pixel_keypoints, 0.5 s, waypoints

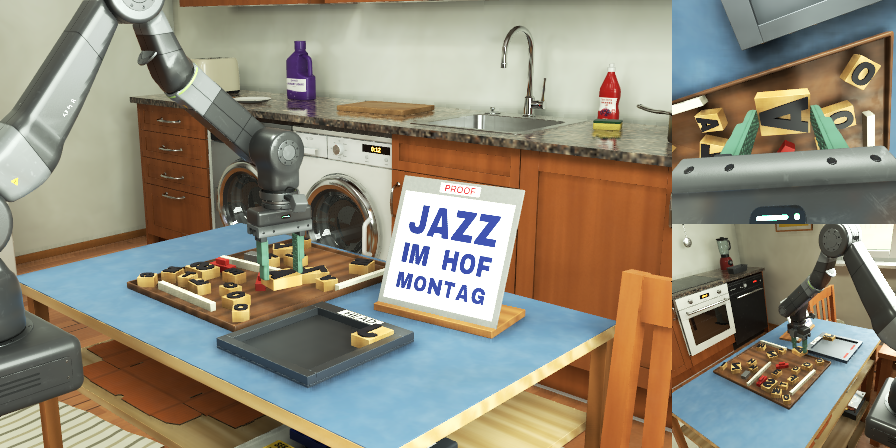R -101 85 1529, 1 97 25, -84 14 -52, 59. Base. Camera 530, -1 -97 -25

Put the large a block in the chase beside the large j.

R476480442493572445460585442 B500500500
